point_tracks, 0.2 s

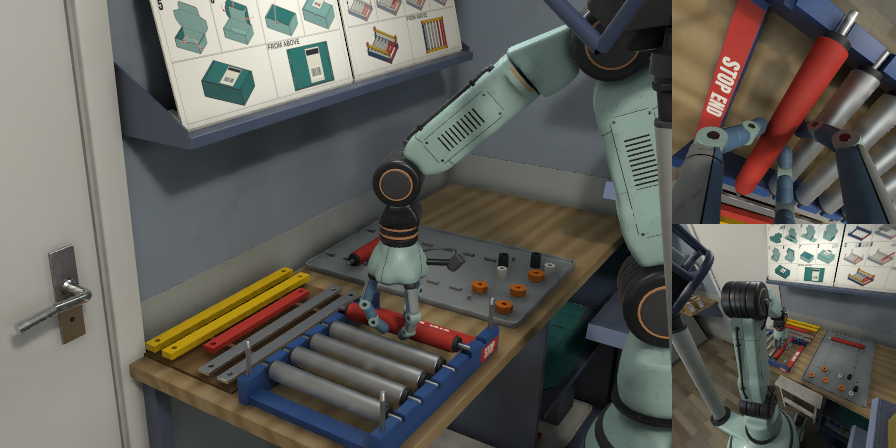R 99 164 1265, 1 93 36, -59 30 -75, 31, tips 0 -29 147, 18 11 145, -17 11 144. Base. Camera 1527, -1 -93 -37
0: (397.4, 256.7, 1.222)
1: (404.6, 318.8, 1.285)
2: (387.7, 331.5, 1.246)
3: (0.000, -0.029, 0.147)
4: (0.018, 0.011, 0.145)
5: (-0.017, 0.011, 0.144)
base: (0.000, 0.000, 0.000)

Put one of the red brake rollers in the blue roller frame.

0: (396.9, 261.5, 1.225)
1: (401.7, 325.1, 1.282)
2: (389.9, 334.1, 1.255)
3: (0.000, -0.016, 0.143)
4: (0.018, 0.003, 0.143)
5: (-0.017, 0.003, 0.143)
